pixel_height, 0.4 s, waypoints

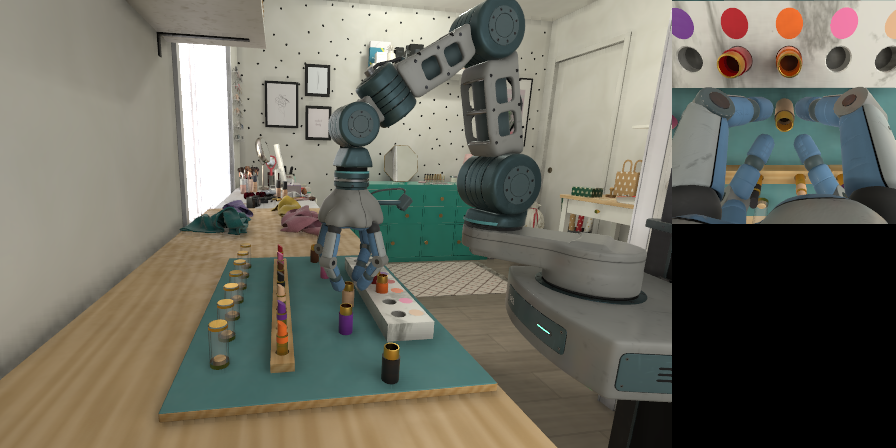R 27 215 598, 0 100 0, -59 0 -81, 37, tips 0 -28 157, 28 0 157, 0 28 158, -28 0 157. Base. Camera 282, 0 20 98, 100 -2 0

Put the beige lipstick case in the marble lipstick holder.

R348281057500500500485t500508500i493500500m500491500r508500500 B500500500
